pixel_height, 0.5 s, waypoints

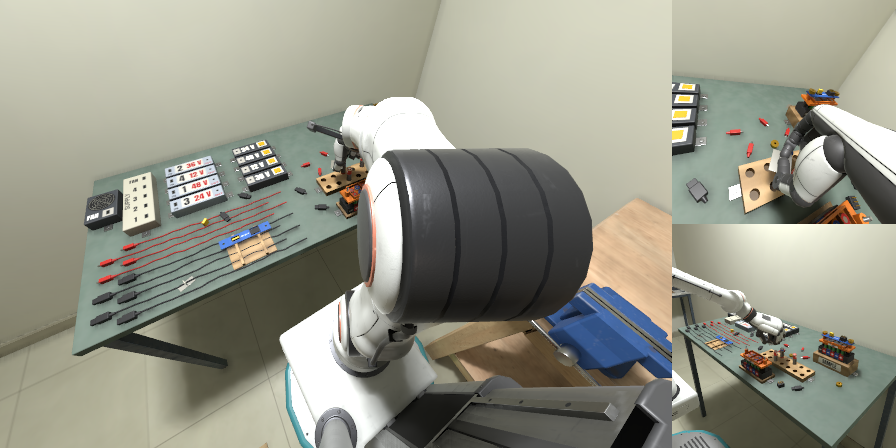R 6 500 630, -24 96 13, 21 -8 97, 0, tips 25 55 154, 27 74 156, 9 64 89, -14 60 80, -31 59 72. Base. Camera 589, 0 80 60, 100 0 0

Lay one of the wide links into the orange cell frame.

R348173103499454500500t501505498i501496498m500500500r500500500l501500500
